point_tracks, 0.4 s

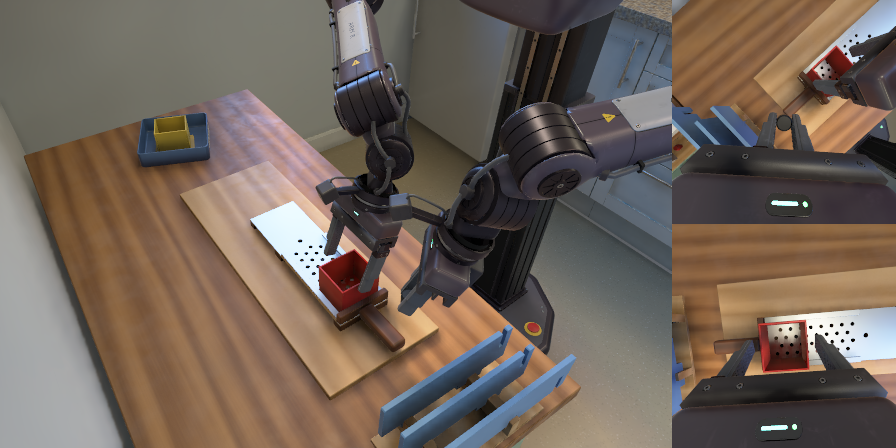R 19 68 843, -27 82 50, -57 -55 61, 88. L 101 101 710, -37 63 69, 23 -66 72, 21. Base. Camera 718, 0 -74 -67
0: (369.5, 202.5, 0.783)
1: (366.9, 285.5, 0.810)
2: (328.5, 245.6, 0.875)
10: (454.4, 244.5, 0.627)
11: (410.3, 285.9, 0.724)
12: (406.6, 308.4, 0.695)
base: (0.000, 0.000, 0.000)

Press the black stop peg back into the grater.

0: (334.1, 159.9, 0.815)
1: (329.7, 234.3, 0.847)
2: (315.1, 222.2, 0.880)
10: (413.2, 215.5, 0.673)
11: (376.3, 261.5, 0.765)
12: (372.9, 271.2, 0.751)
